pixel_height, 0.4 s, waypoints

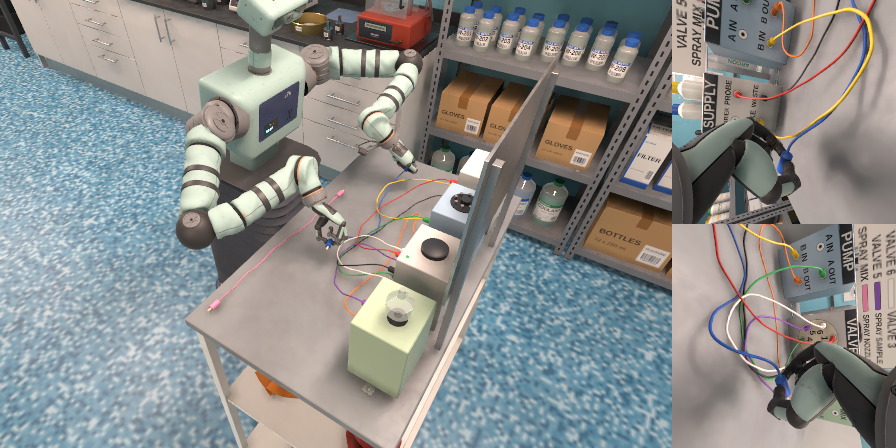R -5 800 773, -15 86 -48, 96 1 -28, 4, tips 15 28 90, 16 49 91, 5 38 53. L 241 809 1120, 35 86 36, -71 -1 70, 3, tips 15 -28 90, 15 -49 91, 5 -38 52. Base. Camera 864, 1 68 73, 100 -1 0

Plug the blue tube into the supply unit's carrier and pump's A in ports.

R345216091501466500496t501509496i501491495m500500500 L415167068500535501497t501490496i502509495m500500500 B500500500
